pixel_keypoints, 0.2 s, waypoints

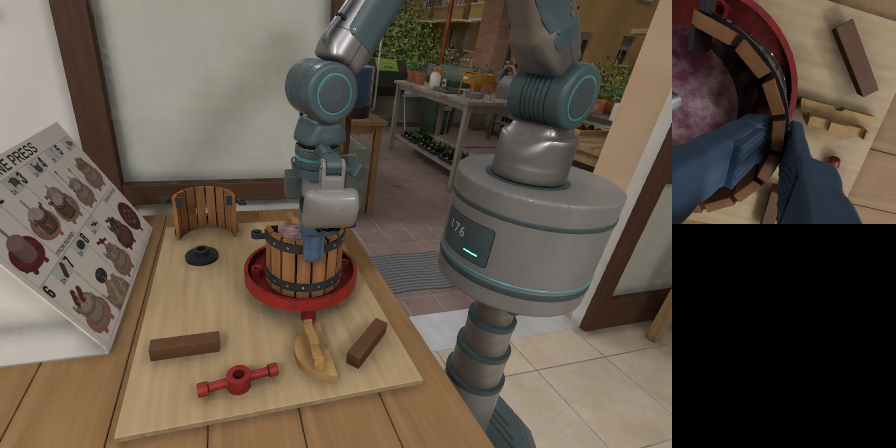R -38 45 611, -7 89 44, 24 45 -86, 11. Base. Camera 466, 7 -89 -44

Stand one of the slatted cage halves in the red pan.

R479439505474537502477550509 B500500500
